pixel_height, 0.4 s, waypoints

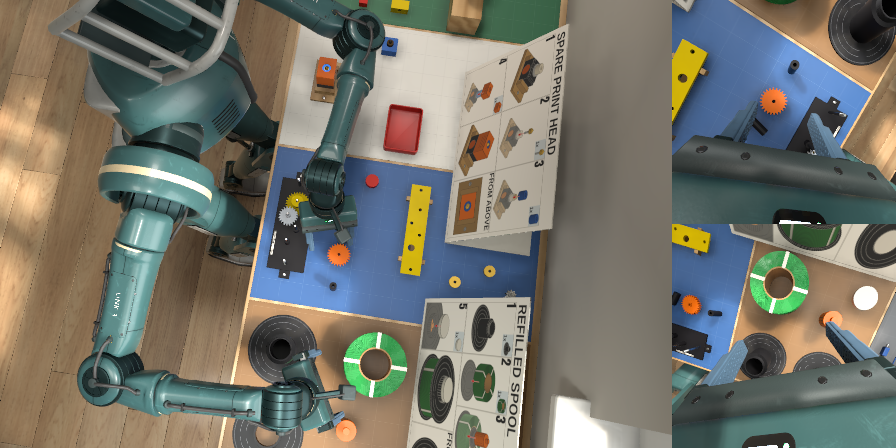R -11 1196 -42, 32 94 12, 36 0 -93, 110. L -3 1277 246, 5 92 -40, -99 -1 -14, 70. Base. Camera 1368, 1 98 22, 100 -1 0

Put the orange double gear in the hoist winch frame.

R325384172 L338249065501483499500 B500500500
